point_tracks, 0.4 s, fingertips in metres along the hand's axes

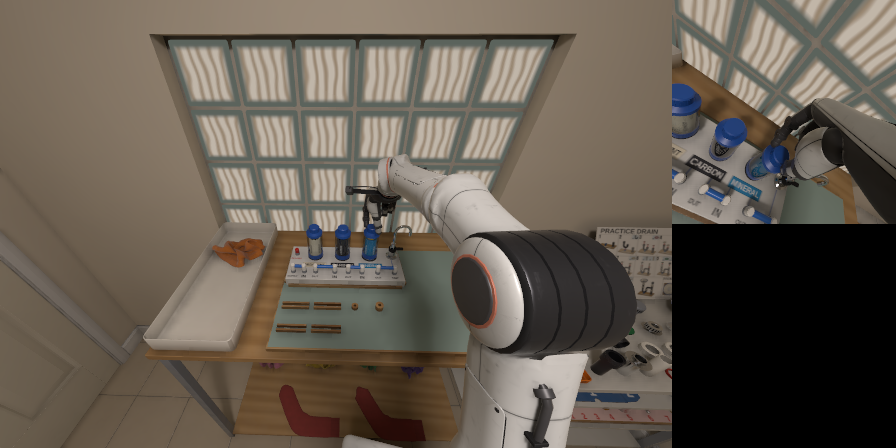R 129 6 842, 0 81 59, 2 -59 81, 5, tips 1 47 177, 40 83 179, 9 63 100, -14 58 89, -30 58 80. Base. Camera 697, 0 -81 -58
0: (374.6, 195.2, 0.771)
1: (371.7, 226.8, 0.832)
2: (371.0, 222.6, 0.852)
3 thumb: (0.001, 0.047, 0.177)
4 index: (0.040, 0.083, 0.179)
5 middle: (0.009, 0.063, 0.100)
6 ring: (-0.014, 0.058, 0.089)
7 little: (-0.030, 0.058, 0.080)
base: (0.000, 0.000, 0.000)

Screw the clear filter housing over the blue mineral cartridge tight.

0: (374.6, 195.3, 0.771)
1: (371.7, 226.6, 0.833)
2: (371.0, 222.9, 0.851)
3 thumb: (0.018, 0.049, 0.175)
4 index: (0.027, 0.082, 0.176)
6 ring: (-0.014, 0.058, 0.088)
